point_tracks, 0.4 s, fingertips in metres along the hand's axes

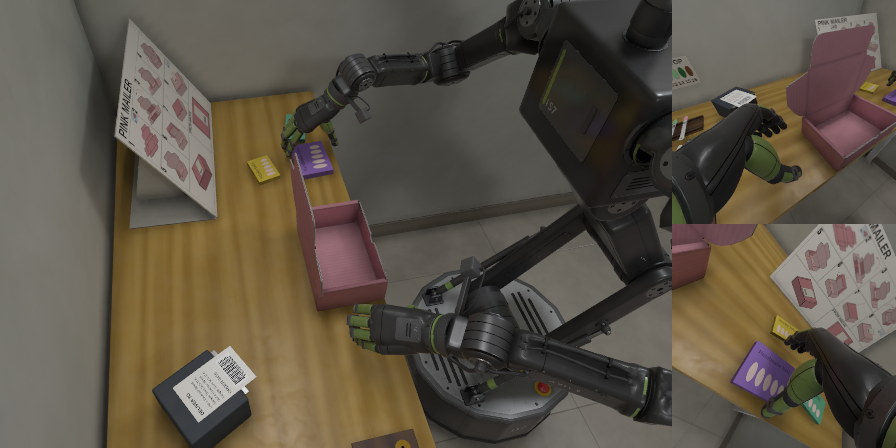R -60 -188 1278, -7 55 83, -95 21 -22, 96, tips 15 -12 123, 21 106 124, 4 106 125, -12 106 122, -28 104 103. L 77 156 906, -17 10 98, 98 9 16, 64, tips 15 -7 125, 21 -86 125, 4 -87 125, -12 -87 122, -27 -89 109. Base. Camera 1680, 4 -64 -77
0: (311.8, 109.8, 1.178)
1: (333.1, 141.4, 1.291)
2: (287.3, 150.1, 1.266)
3 thumb: (0.015, -0.012, 0.123)
4 index: (0.021, 0.106, 0.124)
5 middle: (0.004, 0.106, 0.125)
6 ring: (-0.012, 0.106, 0.122)
7 little: (-0.028, 0.104, 0.103)
10: (399.7, 319.4, 0.788)
11: (403.3, 315.1, 0.913)
12: (355.9, 311.9, 0.899)
13 thumb: (0.015, -0.007, 0.125)
14 index: (0.021, -0.086, 0.125)
15 middle: (0.004, -0.087, 0.125)
16 ring: (-0.012, -0.087, 0.122)
17 little: (-0.027, -0.089, 0.109)
base: (0.000, 0.000, 0.000)

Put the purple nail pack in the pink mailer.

0: (311.9, 124.2, 1.210)
1: (332.6, 153.9, 1.323)
2: (287.9, 162.5, 1.298)
4 index: (0.021, 0.105, 0.124)
5 middle: (0.004, 0.107, 0.125)
6 ring: (-0.012, 0.107, 0.122)
7 little: (-0.028, 0.104, 0.102)
10: (399.6, 319.4, 0.788)
11: (403.3, 315.1, 0.913)
12: (355.8, 311.8, 0.899)
